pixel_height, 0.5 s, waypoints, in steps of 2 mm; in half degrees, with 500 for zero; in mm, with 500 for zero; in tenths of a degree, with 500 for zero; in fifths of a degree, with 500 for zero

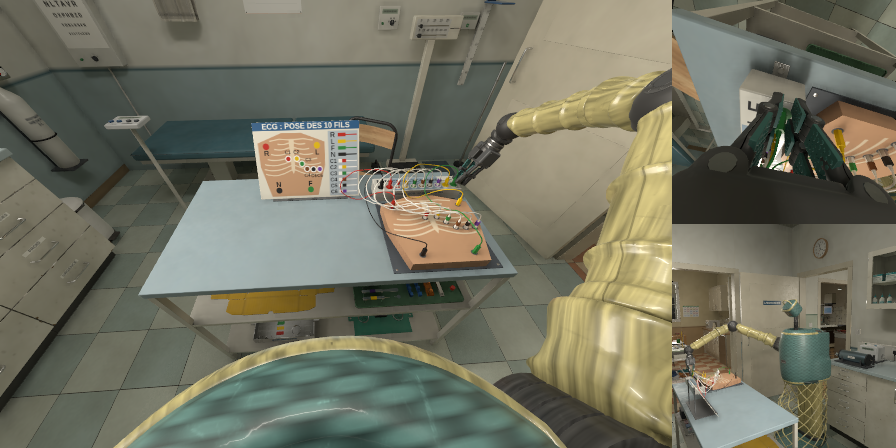R 516 549 767, -38 92 -2, 6 0 -100, 14. Base. Head -8 47. Camera 1452, 0 73 68, 100 0 0

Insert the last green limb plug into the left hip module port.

R460178452500500500516 B500500500
